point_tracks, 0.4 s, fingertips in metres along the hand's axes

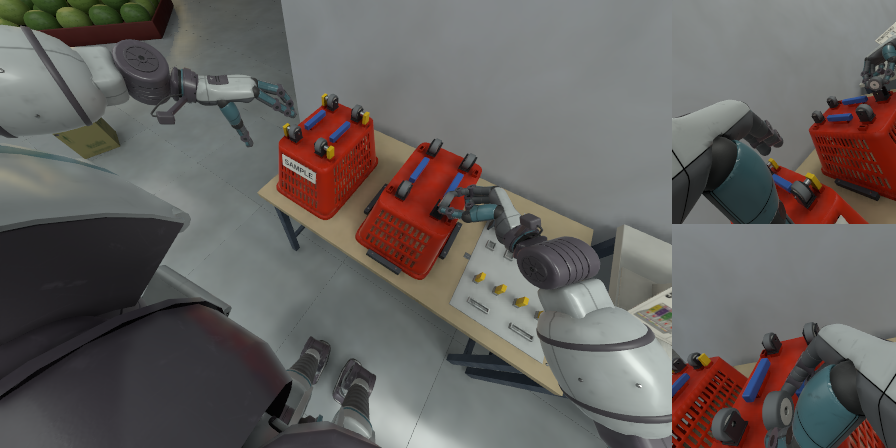R 309 -60 603, -67 -16 73, 59 -70 40, 26, tips 21 25 153, 22 87 155, 9 55 80. L -179 -259 594, 40 32 86, -85 49 21, 119, tips 21 14 152, 30 -130 154, 6 -130 154. Base. Camera 808, 0 -49 -87
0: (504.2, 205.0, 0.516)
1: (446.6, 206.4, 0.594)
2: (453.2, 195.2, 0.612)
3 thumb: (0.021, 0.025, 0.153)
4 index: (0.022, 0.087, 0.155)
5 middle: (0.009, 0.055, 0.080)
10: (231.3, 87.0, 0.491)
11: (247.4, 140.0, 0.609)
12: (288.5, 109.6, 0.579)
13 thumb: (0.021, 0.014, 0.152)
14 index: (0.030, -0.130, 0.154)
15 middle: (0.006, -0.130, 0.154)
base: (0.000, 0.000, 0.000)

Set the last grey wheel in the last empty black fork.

0: (503.0, 206.1, 0.520)
1: (447.0, 205.3, 0.601)
2: (451.4, 197.9, 0.613)
3 thumb: (0.022, 0.043, 0.149)
4 index: (0.024, 0.071, 0.151)
5 middle: (0.009, 0.055, 0.079)
